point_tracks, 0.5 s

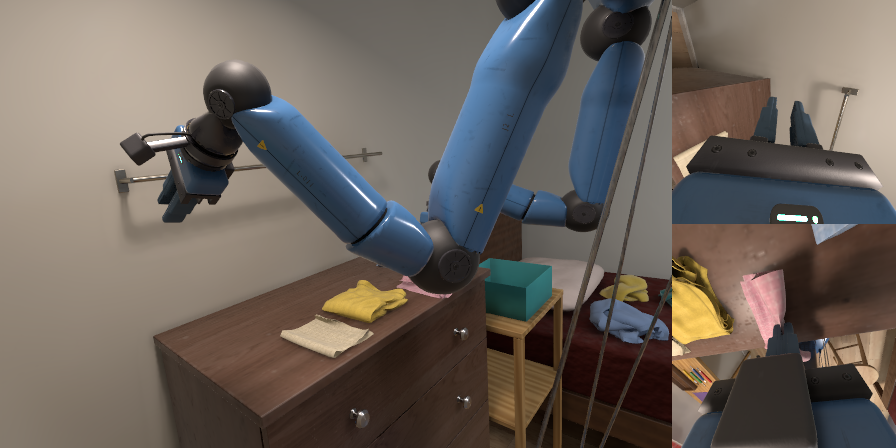R 260 92 1003, -8 99 12, 79 -2 62, 3. L -245 -26 564, -60 54 59, -39 -84 38, 22. Base. Camera 558, -10 -98 -18
0: (437.8, 212.8, 0.988)
1: (430.2, 257.9, 0.996)
2: (435.6, 257.3, 1.010)
10: (202.2, 153.3, 0.493)
11: (168.0, 194.2, 0.572)
12: (174.4, 217.3, 0.556)
base: (0.000, 0.000, 0.000)

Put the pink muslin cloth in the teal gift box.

0: (438.0, 211.0, 0.986)
1: (429.6, 256.1, 0.995)
2: (435.3, 255.5, 1.010)
